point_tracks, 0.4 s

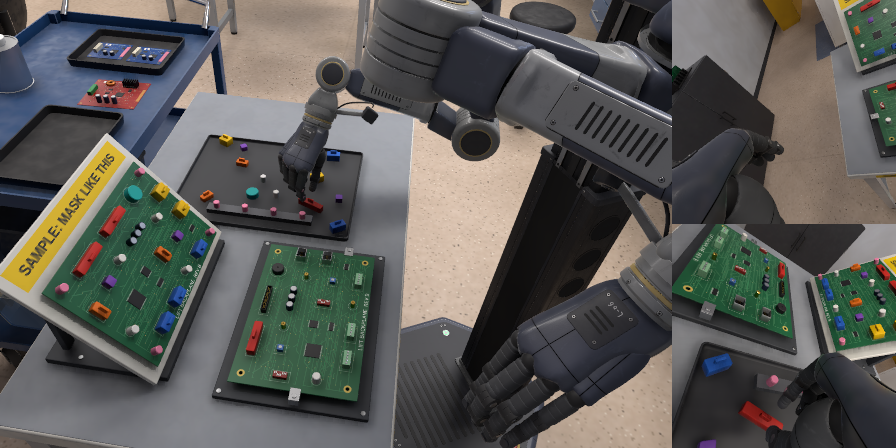R -58 -68 1068, -3 71 70, -53 59 -61, 10, tips 15 29 124, 15 65 126, 7 43 74, -10 40 66, -21 40 59. L 183 153 486, -3 71 70, 94 -21 26, 96, tips 15 12 123, 21 -106 124, 4 -106 125, -13 -107 122, -28 -104 102. Base. Camera 751, 4 -71 -70
0: (306.3, 143.1, 0.984)
1: (310.8, 186.5, 1.077)
2: (302.7, 194.4, 1.059)
3: (0.015, 0.029, 0.124)
4: (0.015, 0.065, 0.126)
5: (0.007, 0.043, 0.074)
6: (-0.010, 0.040, 0.066)
7: (-0.021, 0.040, 0.059)
10: (575.6, 309.5, 0.401)
11: (579.8, 367.5, 0.501)
12: (475.7, 403.3, 0.471)
13: (0.015, 0.012, 0.123)
14: (0.021, -0.106, 0.124)
15: (0.004, -0.106, 0.125)
16: (-0.013, -0.107, 0.122)
17: (-0.028, -0.104, 0.102)
base: (0.000, 0.000, 0.000)

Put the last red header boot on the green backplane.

0: (306.7, 149.8, 0.996)
1: (311.2, 191.9, 1.090)
2: (302.2, 200.5, 1.070)
3: (0.015, 0.027, 0.124)
4: (0.015, 0.067, 0.126)
10: (575.6, 309.7, 0.401)
11: (579.9, 367.8, 0.501)
12: (475.8, 403.6, 0.471)
